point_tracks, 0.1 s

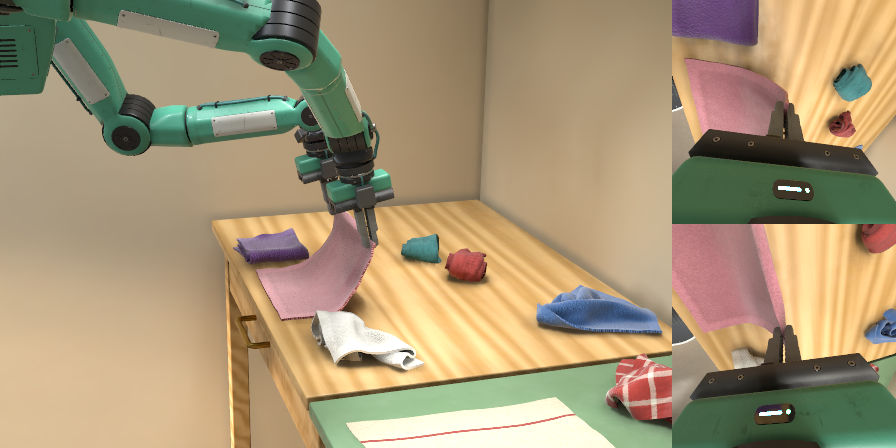R 62 29 1813, 19 92 33, 95 -26 18, 5. L -3 -33 2022, 21 92 34, 94 -28 19, 3. Base. Camera 846, 0 -95 -30
0: (356.4, 177.7, 1.774)
1: (362.4, 240.6, 1.811)
2: (374.9, 237.1, 1.815)
10: (321.5, 151.7, 1.981)
11: (339.1, 205.2, 2.024)
12: (328.4, 208.3, 2.020)
base: (0.000, 0.000, 0.000)

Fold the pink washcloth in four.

0: (368.1, 182.9, 1.784)
1: (372.2, 245.9, 1.820)
2: (384.8, 242.6, 1.824)
10: (332.7, 156.5, 1.991)
11: (348.7, 210.3, 2.033)
12: (337.9, 213.2, 2.028)
